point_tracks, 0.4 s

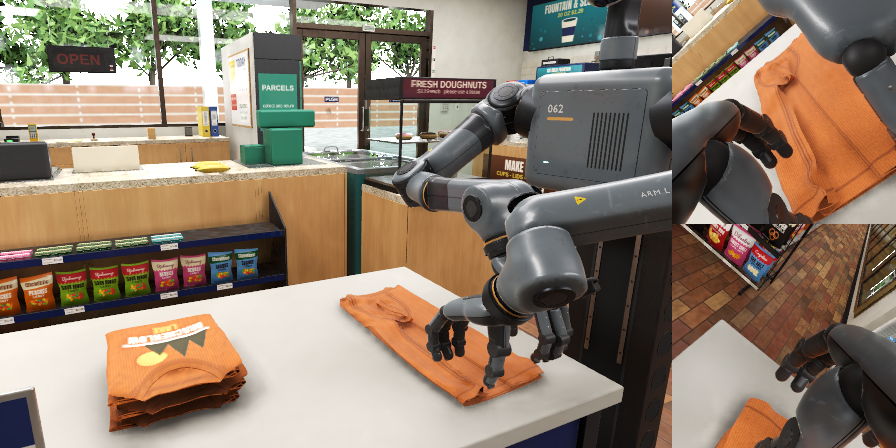R 308 181 739, -2 96 29, 47 27 -84, 57, tips 17 9 124, 27 83 125, 6 83 125, -16 83 121. L 196 201 681, -3 95 33, 45 30 -84, 56, tips 17 -10 124, 27 -82 125, 6 -83 125, -16 -83 121. Base. Camera 1221, 0 -97 -24
0: (542.2, 267.3, 0.704)
1: (511.4, 326.7, 0.772)
2: (551.5, 350.2, 0.707)
3: (0.017, 0.009, 0.124)
4: (0.027, 0.083, 0.125)
5: (0.006, 0.083, 0.125)
6: (-0.016, 0.083, 0.121)
10: (480.8, 286.8, 0.642)
11: (489.3, 376.3, 0.649)
12: (452.8, 347.5, 0.713)
13: (0.017, -0.010, 0.124)
14: (0.027, -0.082, 0.125)
15: (0.006, -0.083, 0.125)
16: (-0.016, -0.083, 0.121)
base: (0.000, 0.000, 0.000)

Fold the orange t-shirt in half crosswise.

0: (543.3, 278.6, 0.705)
1: (515.9, 338.9, 0.768)
2: (548.9, 358.9, 0.714)
3: (0.017, 0.015, 0.124)
4: (0.027, 0.075, 0.125)
5: (0.006, 0.075, 0.125)
6: (-0.016, 0.075, 0.121)
10: (480.0, 295.5, 0.646)
11: (485.3, 381.9, 0.658)
12: (455.0, 357.5, 0.711)
13: (0.017, -0.016, 0.124)
14: (0.027, -0.075, 0.125)
15: (0.006, -0.075, 0.125)
16: (-0.016, -0.075, 0.121)
